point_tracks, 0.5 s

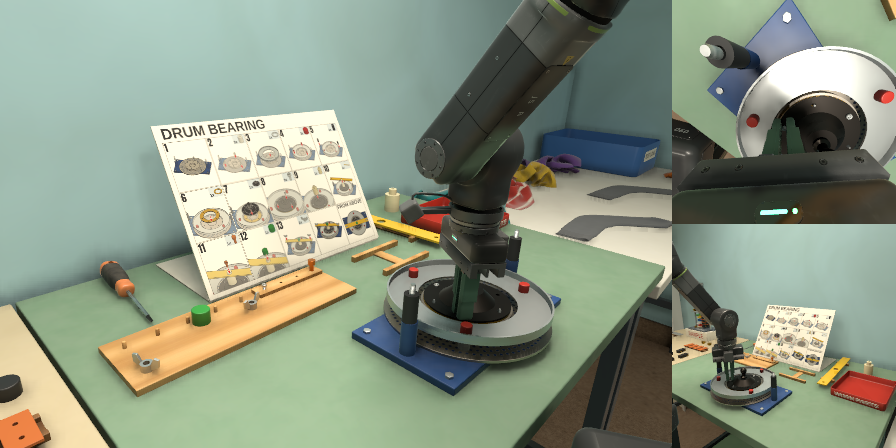R 179 118 670, -3 94 34, -15 -34 93, 7. Base. Camera 1239, 2 -94 -34
0: (472.4, 226.9, 0.629)
1: (465.5, 311.4, 0.657)
2: (458.0, 301.8, 0.682)
base: (0.000, 0.000, 0.000)

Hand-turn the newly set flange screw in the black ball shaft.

0: (472.4, 226.9, 0.630)
1: (466.4, 314.1, 0.651)
2: (457.7, 299.1, 0.691)
